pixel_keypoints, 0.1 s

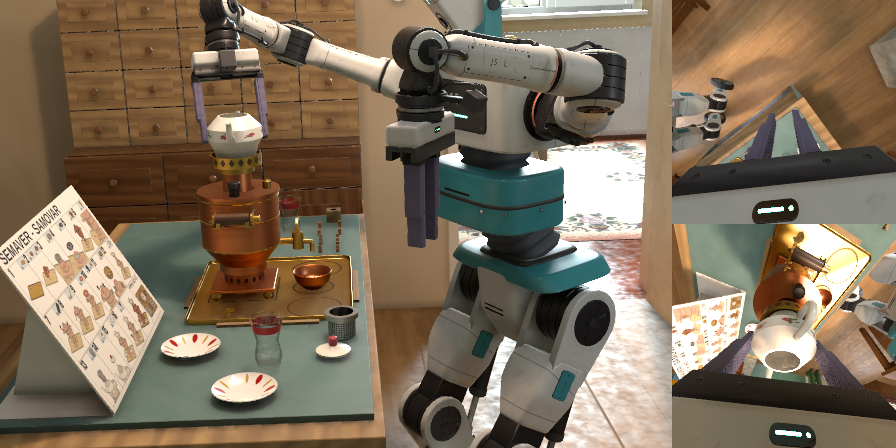R -199 -176 1835, 14 98 -14, 97 -11 23, 106. L 123 15 1325, 4 96 28, -49 26 -83, 31. Base. Camera 675, -4 -96 -28

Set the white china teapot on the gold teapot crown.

R391283501369374502428366501 L584390500 B500500500
